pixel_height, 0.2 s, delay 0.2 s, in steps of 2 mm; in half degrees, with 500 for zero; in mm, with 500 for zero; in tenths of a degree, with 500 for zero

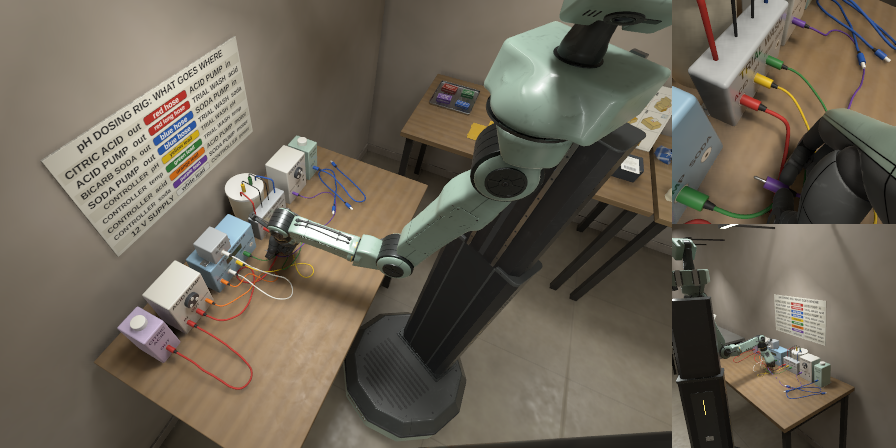R -187 1069 704, -41 88 -24, 44 43 79, 0, tips 22 41 128, 25 65 131, 8 54 75, -13 51 67. Base. Camera 1976, 2 78 62, 100 -3 0

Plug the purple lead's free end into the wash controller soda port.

R271253453500500500500t500505498i501495498m500500501r500501500 B500500500
